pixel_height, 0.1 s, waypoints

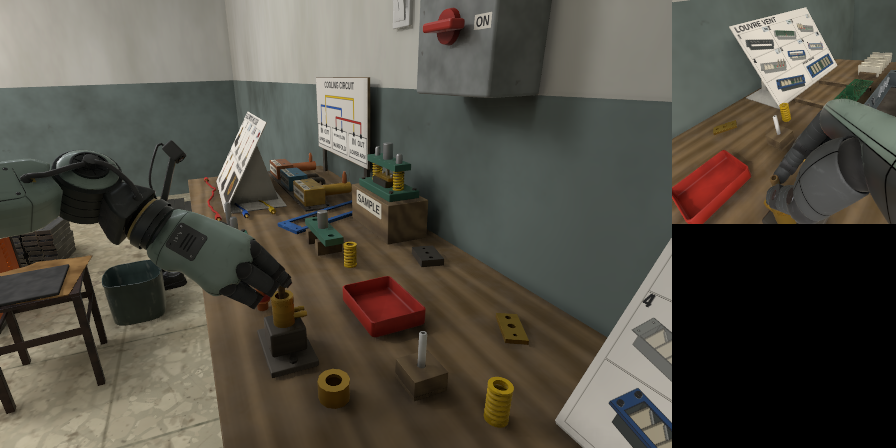R -92 269 503, 50 71 50, 71 0 -71, 0, tips 20 42 149, 22 67 150, 8 53 80, -13 49 72. Camera 396, -1 35 94, 100 3 0

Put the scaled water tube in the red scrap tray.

R272244178500500500500t500505499i501494498m500500498r500503498
